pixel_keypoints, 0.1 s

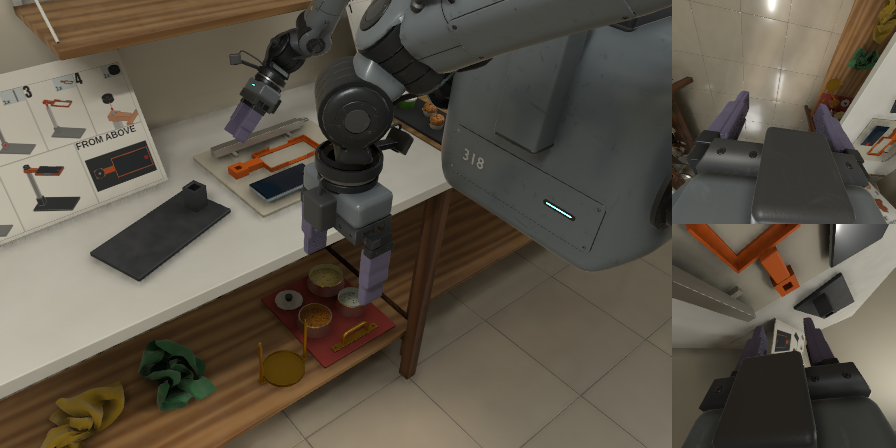R -222 -205 1337, -55 83 8, 44 37 -82, 54. L 7 48 697, -5 79 62, -61 -51 61, 94. Base. Camera 771, 5 -79 -62

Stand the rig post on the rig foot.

R437292540399347531415364541 L510432500476521500536602500 B500500500
